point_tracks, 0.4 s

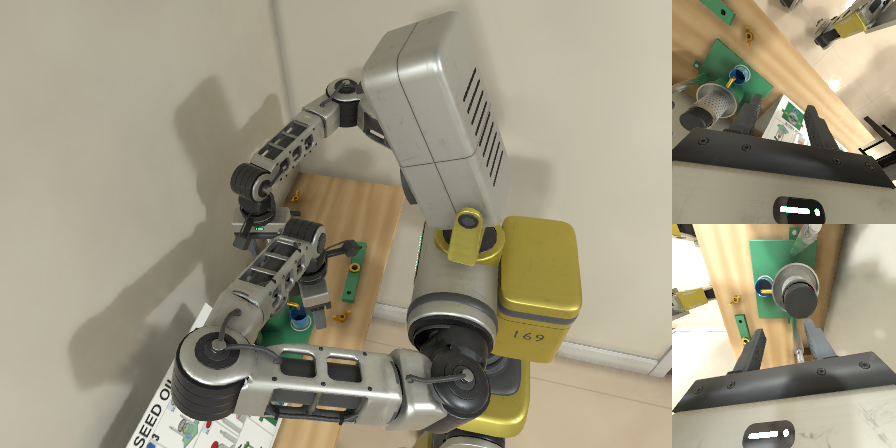R -142 63 1065, 7 67 74, -100 0 9, 54. L -37 163 950, 8 67 74, 24 71 -67, 60. Base. Camera 1049, -7 -67 -74
0: (259.2, 214.2, 0.976)
1: (286.1, 252.2, 1.061)
2: (252.6, 252.1, 1.068)
10: (308.5, 270.2, 0.862)
11: (320.1, 324.7, 0.924)
12: (311.4, 290.9, 0.977)
base: (0.000, 0.000, 0.000)

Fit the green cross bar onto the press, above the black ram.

0: (301.6, 207.8, 1.034)
1: (323.9, 245.0, 1.117)
2: (292.2, 243.3, 1.128)
10: (308.6, 270.1, 0.862)
11: (320.2, 324.6, 0.924)
12: (311.5, 290.8, 0.977)
